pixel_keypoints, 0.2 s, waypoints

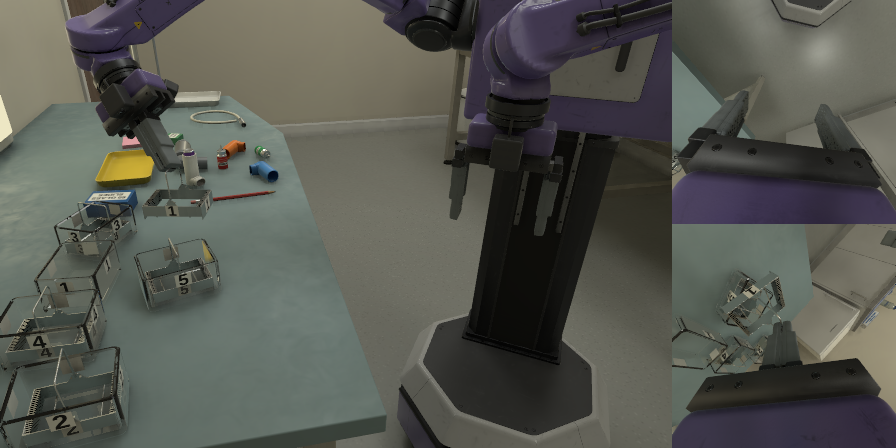R -240 -89 685, 52 85 -11, 80 -52 -30, 1. L 208 -12 622, 0 88 48, 91 20 -36, 94. Camera 431, 0 -88 -47

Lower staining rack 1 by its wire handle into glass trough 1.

R288298505310409490317401488 L675349500
